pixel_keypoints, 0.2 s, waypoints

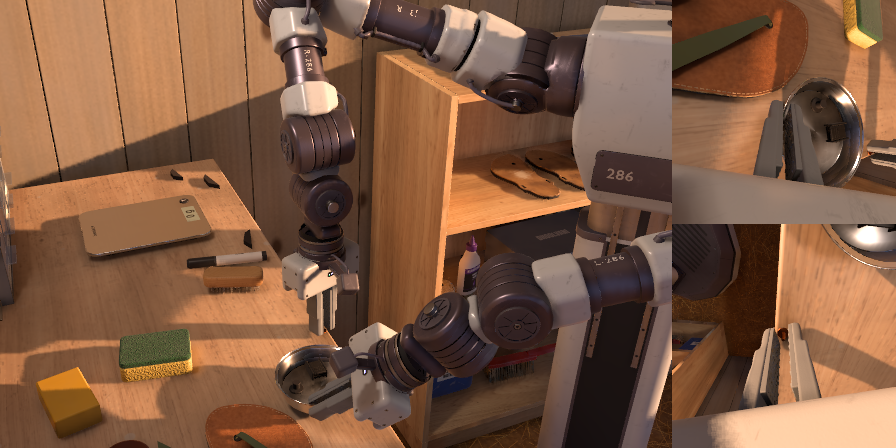R -21 160 1082, 0 89 46, -74 31 -60, 12. L -31 233 909, -72 49 49, -5 -74 67, 6. Camera 1543, 0 -88 -48

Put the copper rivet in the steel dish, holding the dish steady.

R484557501490657498480665504 L546720501474765499475787502
